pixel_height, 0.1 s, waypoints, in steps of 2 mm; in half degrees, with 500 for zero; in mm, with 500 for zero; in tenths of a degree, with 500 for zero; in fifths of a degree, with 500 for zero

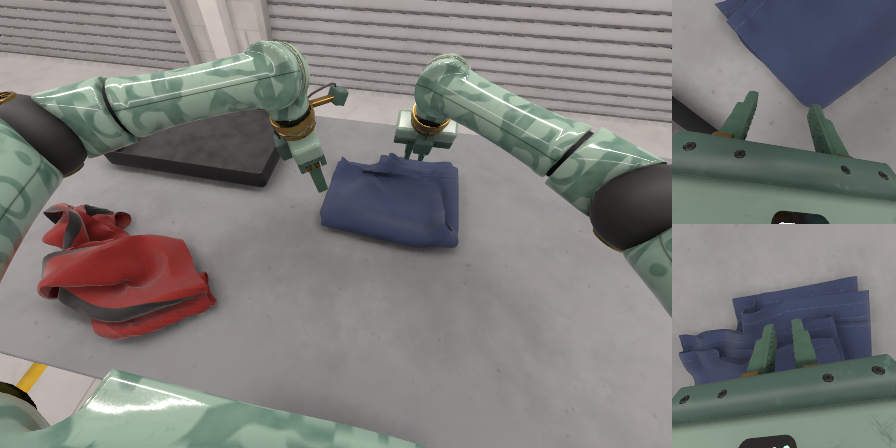R 181 400 484, 8 93 36, 98 -1 -19, 20. L -40 374 393, 20 97 13, 33 6 -94, 60. Base. Head 12 54. Camera 1269, 0 81 58, 100 0 0

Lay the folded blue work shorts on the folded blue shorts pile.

R413152435503500499500 L310180448504520500500 B499500500 E498501
